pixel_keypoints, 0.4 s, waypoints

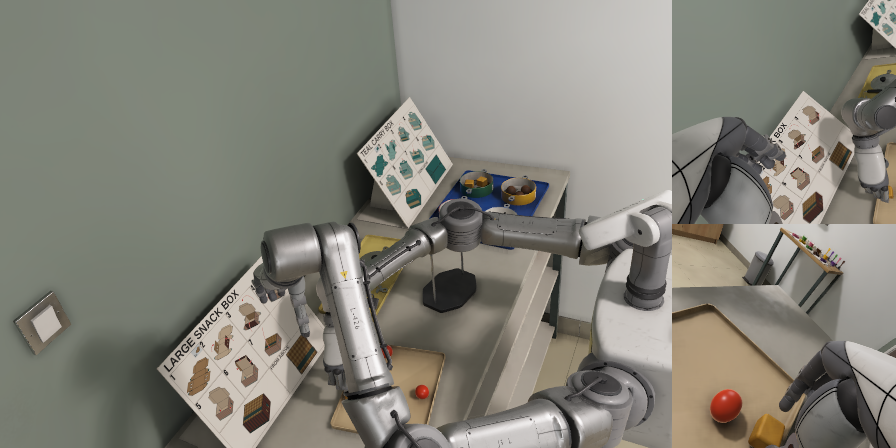R 32 379 1474, 16 81 56, -15 58 -80, 22, tips 14 24 134, 17 77 135, 7 47 80, -11 43 71. L -80 154 1118, 15 81 57, 52 42 -74, 104, tips 9 10 133, 25 -112 135, 6 -113 135, -11 -113 131. Base. Camera 1995, -15 -81 -56

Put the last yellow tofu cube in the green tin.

R507695509515738507513754512t500506499i500491499m500500498r500500498 L442549500 B500500500
